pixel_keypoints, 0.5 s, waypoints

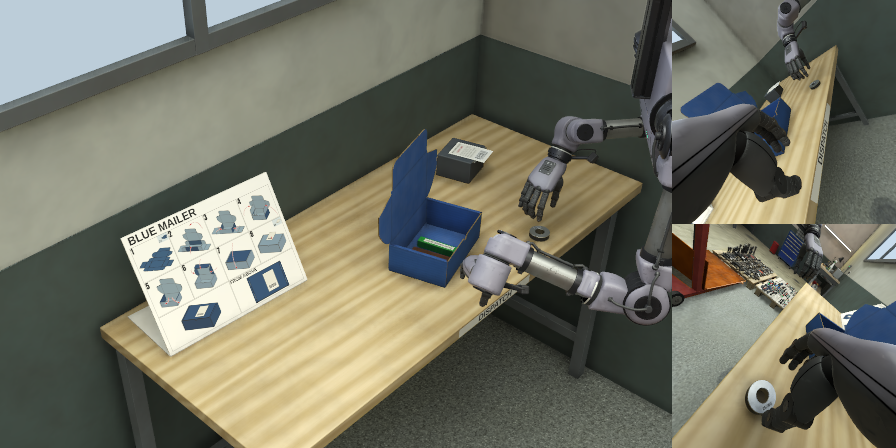R 567 -40 2404, -1 82 57, -68 41 -61, 69, tips 15 5 125, 24 89 126, 5 88 125, -15 89 122, -37 88 109. L 341 156 2058, -2 64 76, -12 76 -64, 44, tips 15 -17 124, 23 -76 126, 5 -76 125, -13 -77 121, -34 -77 110. Base. Camera 1451, -1 -82 -58

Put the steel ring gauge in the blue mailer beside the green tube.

R709454516711499515694520516t500500500i500500500m500500500r500500500l500500500 L653551500645613501645584499t500500500i500500500m500500500r500500500l500500500 B500500500
